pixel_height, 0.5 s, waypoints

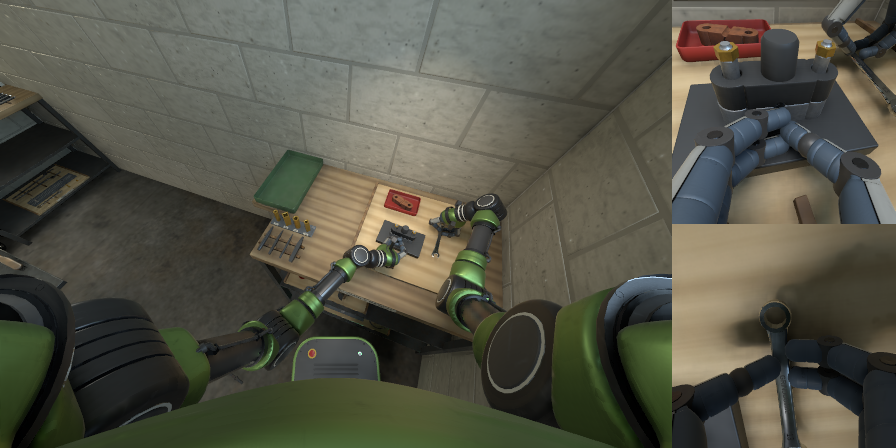R 439 810 470, 2 100 6, 91 1 -41, 4, tips 0 -11 128, 12 9 131, -12 10 131. L 250 794 409, 58 45 68, 76 0 -65, 0, tips 0 6 144, 12 -4 146, -12 -2 143. Base. Head 0 58. Camera 849, 0 85 53, 100 0 0

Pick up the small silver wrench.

R446219115499512500496t500516488i500486491m500486491 L397244040498500502501t500499499i500500500m500497503 B500500500
